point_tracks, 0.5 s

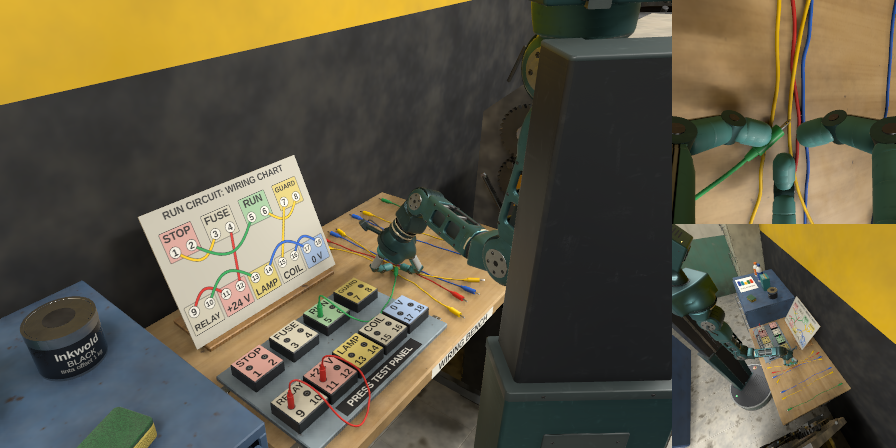R 154 104 1316, 9 51 85, 90 -41 15, 23, tips 0 -20 137, 17 10 136, -17 10 136. Base. Camera 757, -4 -87 -48
0: (395.9, 241.0, 1.213)
1: (388.0, 267.4, 1.312)
2: (403.0, 260.3, 1.319)
3: (0.000, -0.020, 0.137)
4: (0.017, 0.010, 0.136)
5: (-0.017, 0.010, 0.136)
base: (0.000, 0.000, 0.000)

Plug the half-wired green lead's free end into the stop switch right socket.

0: (399.3, 230.8, 1.177)
1: (390.9, 258.8, 1.276)
2: (406.4, 251.4, 1.282)
5: (-0.017, 0.010, 0.137)
